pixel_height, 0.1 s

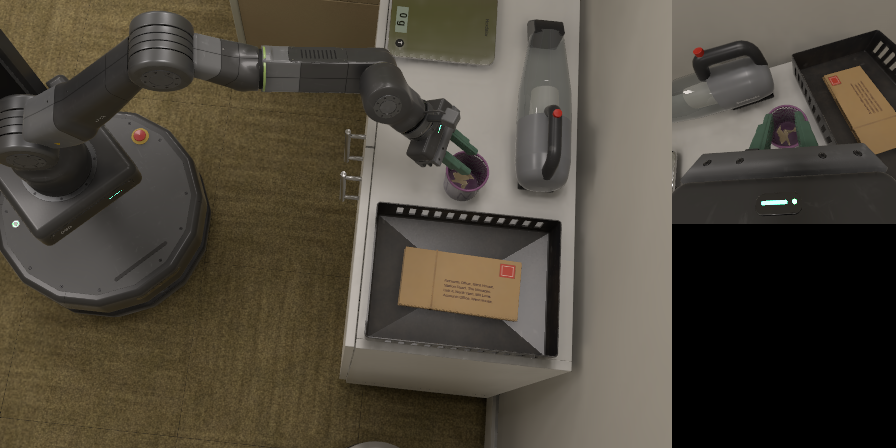R 250 1331 503, 71 66 -27, -35 0 -94, 30. Camera 1457, 1 96 28, 100 -1 0

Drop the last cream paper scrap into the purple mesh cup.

R456146167500500500540
